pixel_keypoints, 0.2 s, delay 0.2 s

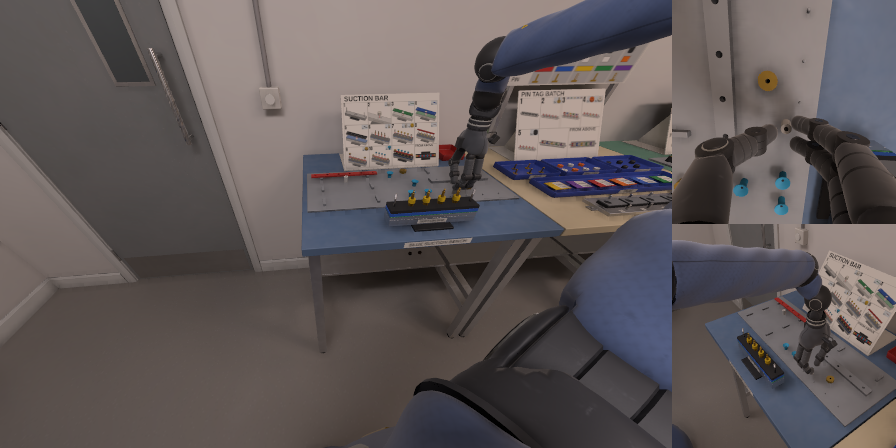R 422 -147 786, 1 78 63, 10 62 -78, 16, tips 0 -20 177, 15 19 179, -15 19 178. Base. Camera 427, 0 -78 -63

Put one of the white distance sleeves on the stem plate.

R629394520616441512620446524t500505500i500493500m500493500
